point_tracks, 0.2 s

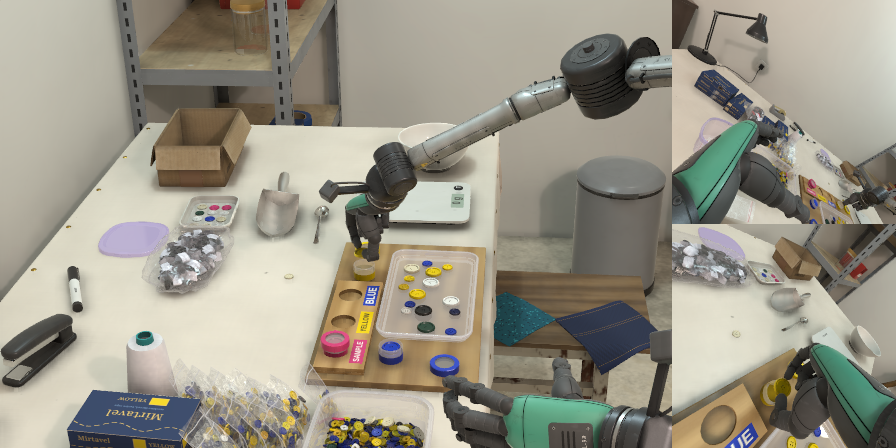R 46 51 1772, 4 90 44, -35 -40 85, 13, tips 17 27 106, 17 65 108, 6 45 65, -10 42 58, -22 41 52. L 174 157 1075, -22 -26 94, 97 -17 18, 96, tips 15 12 123, 21 -106 124, 4 -106 125, -13 -107 122, -28 -104 102. Camera 912, -4 -89 -46
0: (360.7, 188.4, 1.719)
1: (366.1, 257.9, 1.759)
2: (358.9, 249.5, 1.786)
3: (0.017, 0.027, 0.106)
4: (0.017, 0.065, 0.108)
5: (0.006, 0.045, 0.065)
6: (-0.010, 0.042, 0.058)
7: (-0.022, 0.041, 0.052)
10: (555.9, 430.0, 0.963)
11: (559.4, 365.7, 1.086)
12: (452.3, 388.7, 1.065)
13: (0.015, 0.012, 0.123)
14: (0.021, -0.106, 0.124)
15: (0.004, -0.106, 0.125)
16: (-0.013, -0.107, 0.122)
17: (-0.028, -0.104, 0.102)

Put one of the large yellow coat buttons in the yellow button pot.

0: (362.0, 195.1, 1.725)
1: (365.9, 262.3, 1.771)
2: (361.5, 257.1, 1.788)
3: (0.017, 0.029, 0.105)
4: (0.018, 0.059, 0.106)
6: (-0.011, 0.042, 0.058)
7: (-0.021, 0.041, 0.052)
10: (556.0, 430.0, 0.963)
11: (559.5, 365.8, 1.086)
12: (452.4, 388.7, 1.065)
